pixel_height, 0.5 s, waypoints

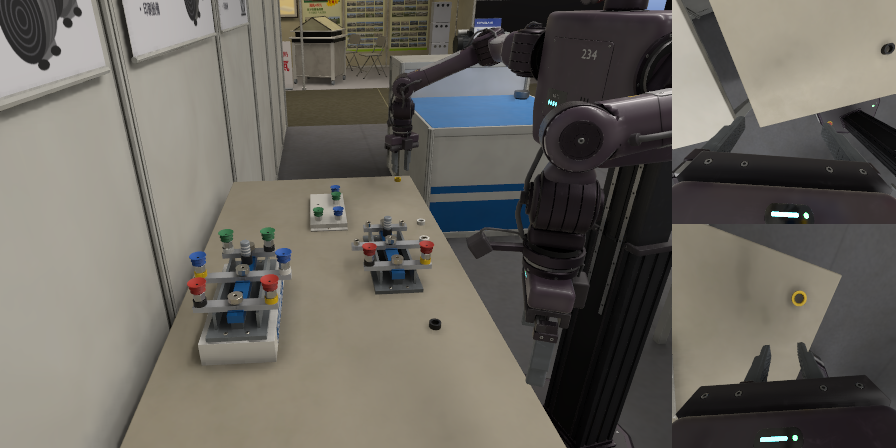R 219 533 1551, 0 100 -1, 91 0 43, 38. L 256 419 484, 0 100 0, 30 0 95, 110. Base. Camera 609, -1 44 90, 100 2 0

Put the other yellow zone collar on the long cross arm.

R397164062501500500500 L532343191 B500500500
